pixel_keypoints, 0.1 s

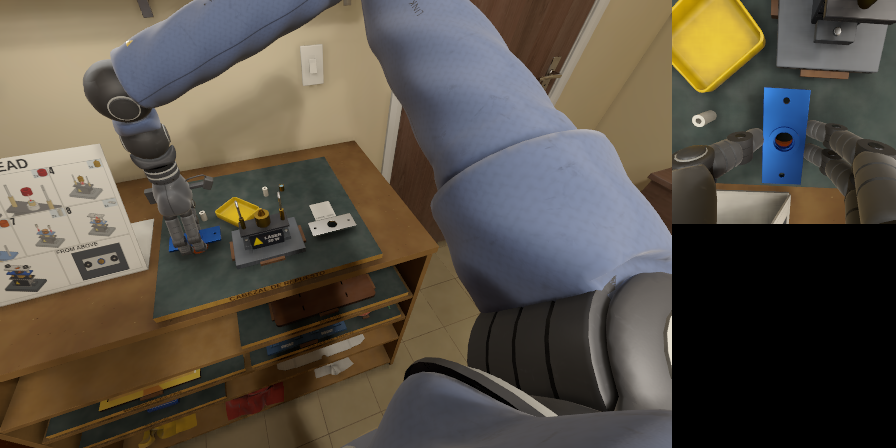R -349 30 723, 0 72 70, 33 66 -68, 45, tips 0 -34 176, 15 33 178, -15 33 178. Base. Camera 588, 0 -71 -70

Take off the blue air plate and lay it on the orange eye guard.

R341462503359509496359528510t500512497i500491498m500490498 B500500500
